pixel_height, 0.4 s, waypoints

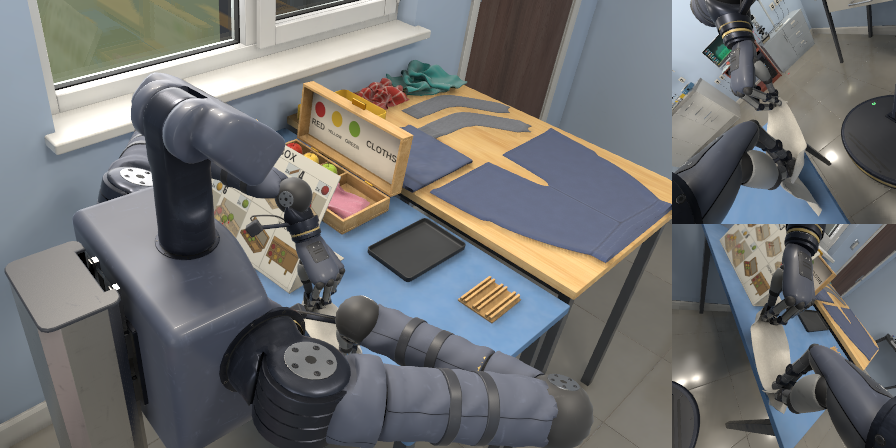R 85 914 820, 0 100 -1, 15 1 99, 0, tips 13 39 125, 24 47 125, 6 50 125, -10 43 56, -22 41 51. L 20 918 952, 1 100 -1, -60 1 80, 0, tips 14 -38 125, 24 -47 124, 7 -48 125, -10 -43 56, -22 -42 51. Base. Camera 1061, 4 60 80, 100 -7 0

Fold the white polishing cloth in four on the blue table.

R352364110500500500500t506538480i494484492m499483490r500500500l501499501 L318313106500500500500t506463481i493516492m497518489r500500500l501501501 B500500500
